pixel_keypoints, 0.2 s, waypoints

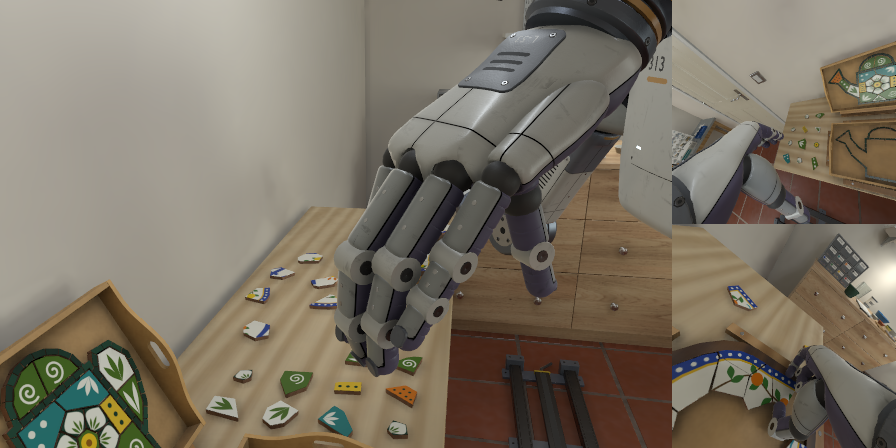R 216 41 1457, 2 95 33, 26 -32 91, 24, tips 16 19 107, 17 73 108, 6 45 63, -10 42 56, -22 41 51. L 63 40 290, 3 94 33, 90 -16 39, 96, tips 15 12 123, 21 -106 124, 4 -106 125, -13 -107 122, -28 -104 102. Base. Camera 1338, -3 -94 -33

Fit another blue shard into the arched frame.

R581457500579526497581516502t498497500i500502500m500500501r500500500l501500501 L631258504 B500500500
